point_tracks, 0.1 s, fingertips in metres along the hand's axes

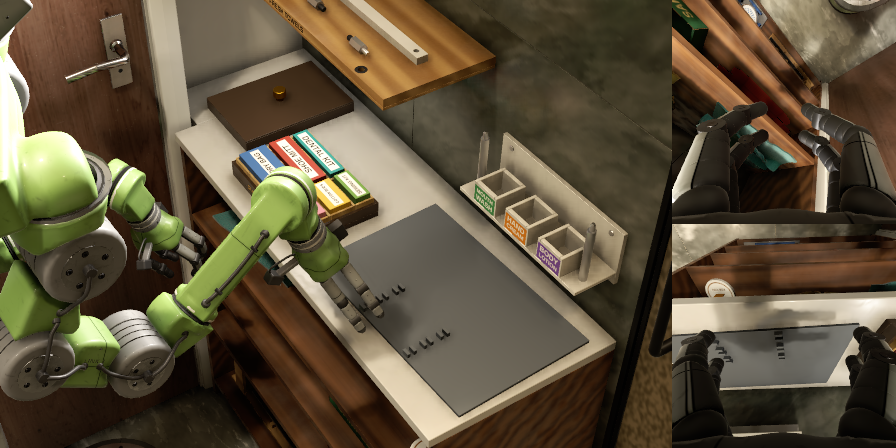R 8 100 1784, 33 54 78, -52 -58 62, 126, tips 18 -83 141, 18 83 141, -18 82 142, -18 -82 142. L -286 75 2104, 33 55 76, -93 5 37, 37, tips 18 26 147, 18 -26 147, -18 -26 147, -18 26 147. Base. Camera 2152, -1 -74 -68
0: (314.5, 246.6, 1.691)
1: (365.0, 314.7, 1.739)
2: (316.6, 258.0, 1.830)
3 thumb: (0.018, -0.083, 0.141)
4 index: (0.018, 0.083, 0.141)
5 middle: (-0.018, 0.082, 0.142)
6 ring: (-0.018, -0.082, 0.142)
10: (153.5, 227.7, 2.012)
11: (169.3, 263.4, 2.114)
12: (195.9, 262.2, 2.094)
13 thumb: (0.018, 0.026, 0.147)
14 index: (0.018, -0.026, 0.147)
15 middle: (-0.018, -0.026, 0.147)
16 ring: (-0.018, 0.026, 0.147)
base: (0.000, 0.000, 0.000)

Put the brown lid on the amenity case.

0: (314.4, 251.5, 1.698)
1: (364.7, 319.2, 1.746)
2: (316.5, 262.5, 1.837)
3 thumb: (0.018, -0.084, 0.141)
4 index: (0.018, 0.084, 0.141)
6 ring: (-0.018, -0.083, 0.142)
10: (154.6, 231.8, 2.019)
11: (170.1, 267.1, 2.122)
12: (196.8, 266.1, 2.101)
13 thumb: (0.018, 0.027, 0.147)
14 index: (0.018, -0.027, 0.147)
15 middle: (-0.018, -0.027, 0.147)
16 ring: (-0.018, 0.027, 0.147)
